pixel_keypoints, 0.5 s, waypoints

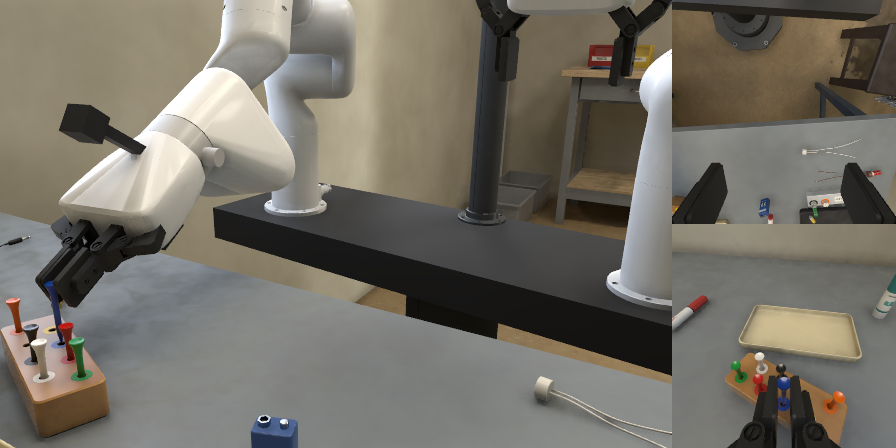R -219 40 486, -34 68 -65, -93 -12 35, 10. L 203 -140 527, 0 95 30, 82 18 -55, 89. Camera 273, 0 -95 -31

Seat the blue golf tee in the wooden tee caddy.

R320468512252610517234604510 L739098500
